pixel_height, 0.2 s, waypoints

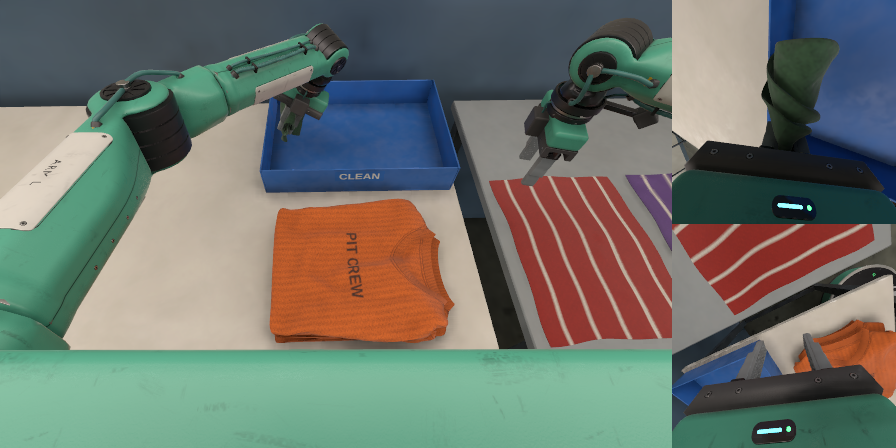R 355 448 411, 0 100 -1, -24 -1 -97, 55. L -122 534 620, -48 88 -1, 88 48 -8, 13. Base. Head 0 57. Camera 666, 0 84 54, 100 0 0

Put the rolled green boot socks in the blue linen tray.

R528165218 L284134103503496502496 B500500500
